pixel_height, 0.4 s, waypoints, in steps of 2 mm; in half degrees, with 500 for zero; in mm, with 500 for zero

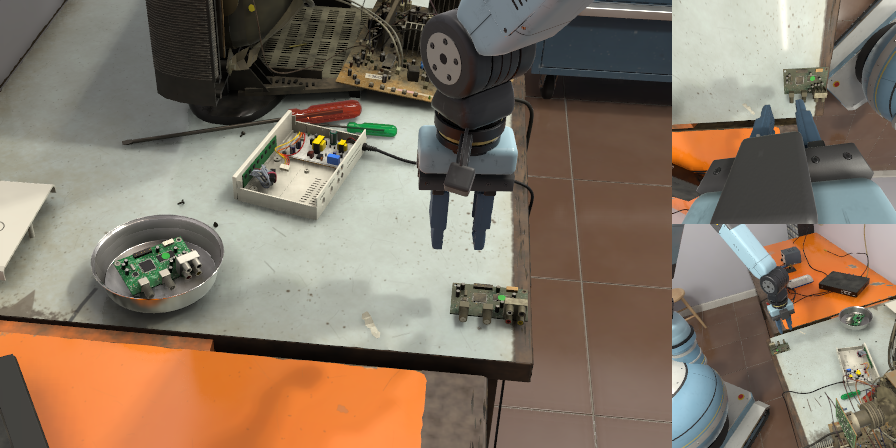R 129 684 855, -1 100 0, 100 1 -2, 33. Camera 1547, 0 62 79, 100 0 0

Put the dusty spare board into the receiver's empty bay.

R520255420500516499500
